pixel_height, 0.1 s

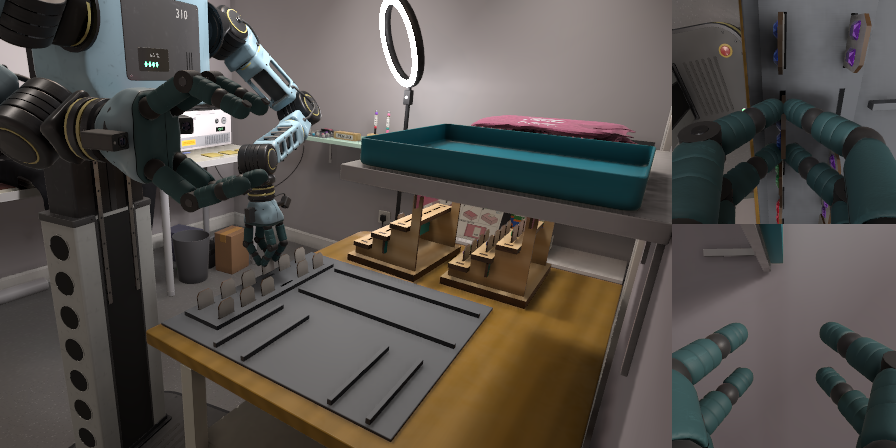R -76 67 409, 96 1 -27, 0 -100 -1, 48, tips 18 -32 131, 19 32 131, -19 32 131, -19 -32 131. L -134 410 976, 10 99 -7, 82 -13 -55, 0, tips 19 6 130, 19 -7 130, -19 -8 131, -19 7 131. Base. Camera 470, 2 31 95, 100 -5 0

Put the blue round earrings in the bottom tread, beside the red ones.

R244144403500500500501t500500500i500500500m500501500r500500500 L273241093500501500500t500492496i500513494m500514493r500487493 B500500500
